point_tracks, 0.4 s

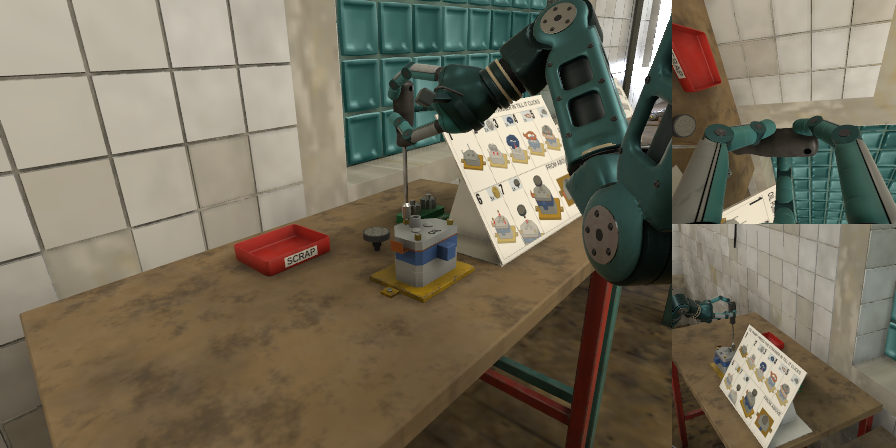R 103 -188 653, -64 -13 76, 34 -93 12, 31, tips 0 -20 150, 18 10 150, -26 15 150. Base. Camera 346, -8 -94 -34
0: (465.8, 97.4, 0.562)
1: (394.6, 119.5, 0.650)
2: (404.6, 91.1, 0.656)
3: (0.000, -0.020, 0.150)
4: (0.018, 0.010, 0.150)
5: (-0.026, 0.015, 0.150)
base: (0.000, 0.000, 0.000)

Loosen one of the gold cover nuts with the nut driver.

0: (416.7, 102.2, 0.541)
1: (391.6, 114.5, 0.660)
2: (403.5, 94.6, 0.653)
3: (-0.002, -0.008, 0.144)
4: (-0.014, 0.006, 0.132)
5: (0.016, -0.002, 0.120)
